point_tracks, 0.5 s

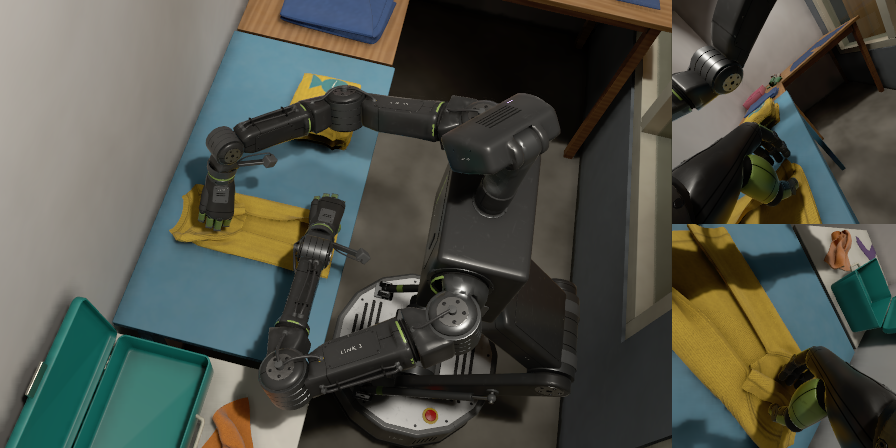R -272 -36 1593, -25 13 96, -2 99 -14, 35, tips 15 22 124, 21 72 125, 4 72 126, -12 72 122, -28 74 109. L -4 -10 1611, 0 14 99, -24 96 -13, 31, tips 15 -24 125, 21 -70 126, 4 -70 125, -12 -71 122, -28 -72 109. Base. Camera 2234, 7 -46 -89
0: (225.6, 199.7, 1.478)
1: (221.2, 196.7, 1.597)
2: (220.2, 219.5, 1.589)
3: (0.015, 0.022, 0.124)
4: (0.021, 0.072, 0.125)
5: (0.004, 0.072, 0.126)
6: (-0.012, 0.072, 0.122)
7: (-0.028, 0.074, 0.109)
10: (332.9, 210.9, 1.492)
11: (330.7, 228.8, 1.607)
12: (335.8, 208.5, 1.614)
13: (0.015, -0.024, 0.125)
14: (0.021, -0.070, 0.126)
15: (0.004, -0.070, 0.125)
16: (-0.012, -0.071, 0.122)
17: (-0.028, -0.072, 0.109)
base: (0.000, 0.000, 0.000)

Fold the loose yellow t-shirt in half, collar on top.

0: (231.5, 186.0, 1.490)
1: (224.1, 194.1, 1.607)
2: (223.7, 215.7, 1.588)
3: (0.015, 0.021, 0.125)
6: (-0.013, 0.072, 0.122)
10: (337.0, 194.3, 1.502)
11: (332.0, 223.1, 1.605)
12: (337.0, 204.1, 1.623)
15: (0.005, -0.070, 0.125)
16: (-0.013, -0.070, 0.122)
